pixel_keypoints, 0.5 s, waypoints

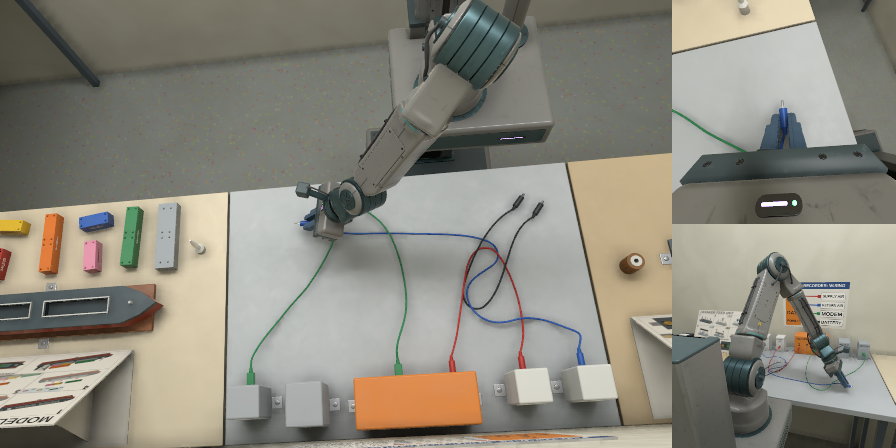R -57 -3 1197, -48 24 85, 10 -94 32, 11. Base. Camera 1155, -10 -34 -94

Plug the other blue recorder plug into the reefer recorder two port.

R519483454492527452490514450 B500500500
